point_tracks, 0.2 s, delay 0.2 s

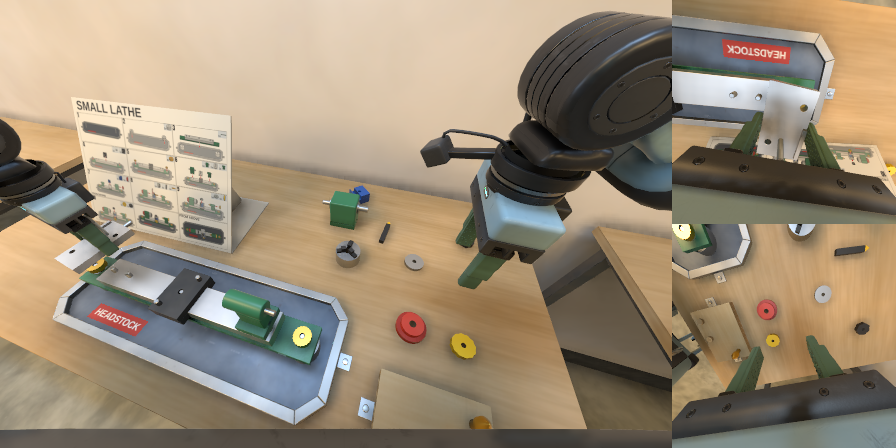R 179 45 308, 0 69 73, 31 -69 65, 61. L -444 34 422, 0 68 73, -91 -30 29, 56. Base. Head 0 46. Camera 442, 0 -69 -72
0: (519.3, 184.8, 0.220)
1: (469.2, 282.0, 0.281)
2: (464.8, 234.7, 0.334)
10: (34.0, 190.4, 0.335)
11: (84.3, 234.7, 0.433)
12: (109.1, 248.0, 0.412)
base: (0.000, 0.000, 0.000)
head: (0.001, 0.808)

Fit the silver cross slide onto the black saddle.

0: (519.8, 184.9, 0.220)
1: (469.5, 282.3, 0.281)
2: (465.0, 234.8, 0.334)
10: (40.9, 190.8, 0.320)
11: (104.8, 232.1, 0.427)
12: (103.9, 256.0, 0.389)
